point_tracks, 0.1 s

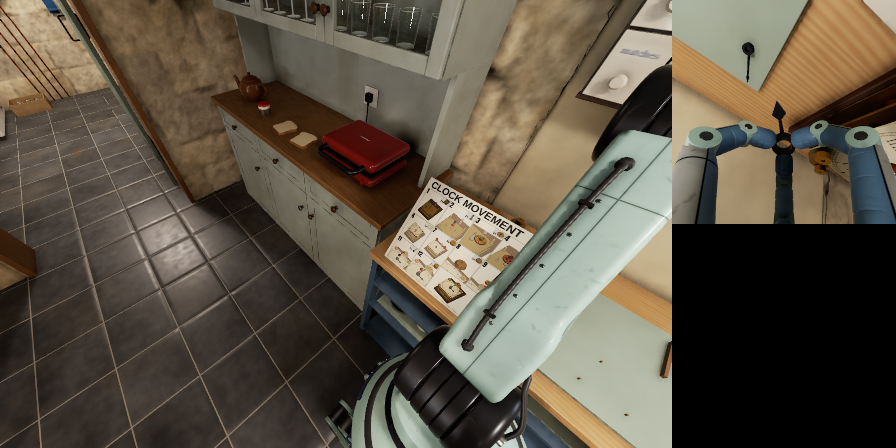R 651 83 717, 34 43 84, -70 -48 53, 18, tips 0 -17 132, 15 8 131, -14 8 131. Base. Camera 1529, 0 -66 -75
0: (584.5, 235.9, 0.617)
1: (571.9, 255.7, 0.707)
2: (556.2, 248.5, 0.727)
3: (0.000, -0.017, 0.132)
4: (0.015, 0.008, 0.131)
5: (-0.014, 0.008, 0.131)
base: (0.000, 0.000, 0.000)

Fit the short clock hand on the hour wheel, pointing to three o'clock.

0: (566.5, 223.1, 0.634)
1: (550.6, 242.9, 0.731)
2: (541.0, 240.0, 0.741)
3: (0.000, -0.012, 0.129)
4: (0.007, 0.004, 0.127)
5: (-0.008, 0.004, 0.127)
